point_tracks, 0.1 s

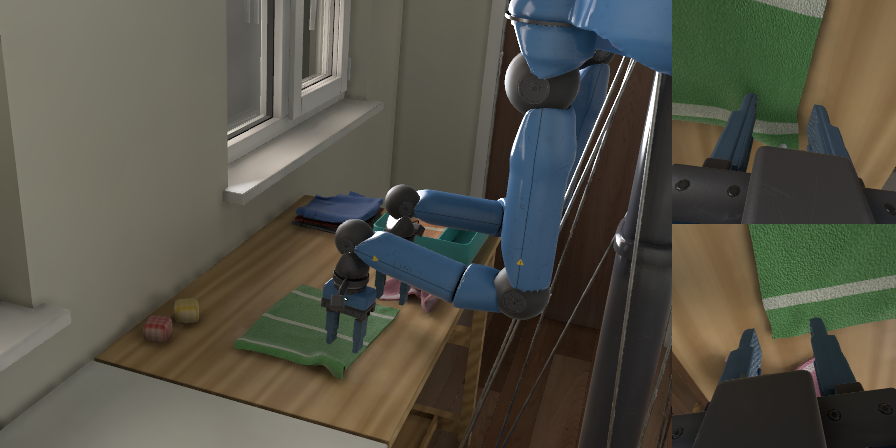R 124 158 1768, -8 91 40, -91 -23 35, 46. L 17 232 1579, -8 91 40, 89 25 -39, 47. Base. Camera 875, 4 -92 -39
0: (396.3, 245.3, 1.720)
1: (404.5, 297.7, 1.757)
2: (376.8, 290.0, 1.780)
10: (349.0, 286.4, 1.531)
11: (358.9, 344.7, 1.566)
12: (328.8, 334.3, 1.593)
base: (0.000, 0.000, 0.000)

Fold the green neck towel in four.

0: (396.4, 251.4, 1.727)
1: (404.3, 303.8, 1.763)
2: (377.1, 295.7, 1.787)
10: (349.6, 293.7, 1.537)
11: (359.4, 351.6, 1.572)
12: (329.5, 341.1, 1.598)
